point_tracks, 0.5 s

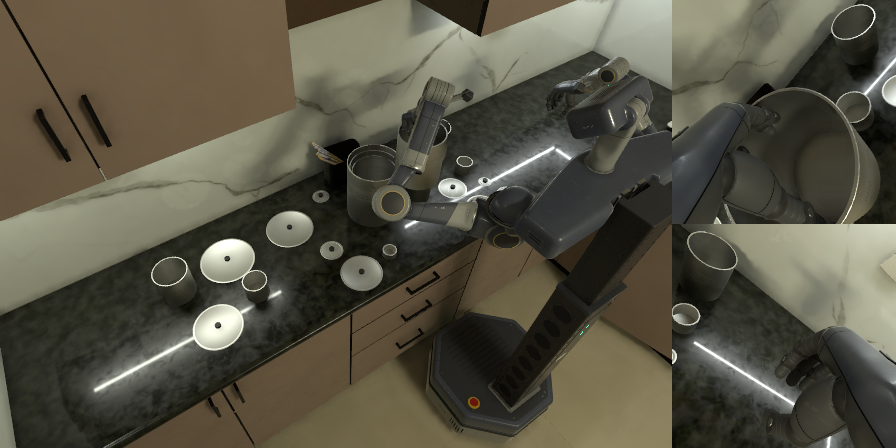R 788 -405 1601, 2 64 77, -54 -64 55, 34, tips 15 23 124, 21 72 126, 4 71 126, -12 72 122, -28 74 109. L 255 -252 1354, 6 74 67, 27 63 -73, 96, tips 23 8 124, 23 -115 120, 6 -110 128, -10 -40 66, -21 -39 59. Base. Camera 1321, -2 -64 -77
0: (568.5, 79.6, 1.509)
1: (562.0, 113.3, 1.586)
2: (549.8, 105.8, 1.616)
3: (0.015, 0.023, 0.124)
4: (0.021, 0.072, 0.126)
5: (0.004, 0.071, 0.126)
6: (-0.012, 0.072, 0.122)
7: (-0.028, 0.074, 0.109)
10: (422.2, 102.9, 1.274)
11: (427.6, 149.3, 1.312)
12: (412.1, 130.2, 1.397)
13: (0.023, 0.008, 0.124)
14: (0.023, -0.115, 0.120)
15: (0.006, -0.110, 0.128)
16: (-0.010, -0.040, 0.066)
17: (-0.021, -0.039, 0.059)
base: (0.000, 0.000, 0.000)

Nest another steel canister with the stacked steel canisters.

0: (568.7, 79.7, 1.508)
1: (562.2, 113.3, 1.586)
2: (550.1, 105.9, 1.615)
6: (-0.013, 0.071, 0.122)
7: (-0.028, 0.073, 0.109)
10: (390.0, 89.8, 1.327)
11: (397.6, 134.5, 1.367)
12: (381.6, 117.3, 1.449)
13: (0.025, 0.036, 0.110)
14: (0.024, -0.123, 0.115)
15: (0.003, -0.128, 0.120)
17: (-0.021, -0.039, 0.060)
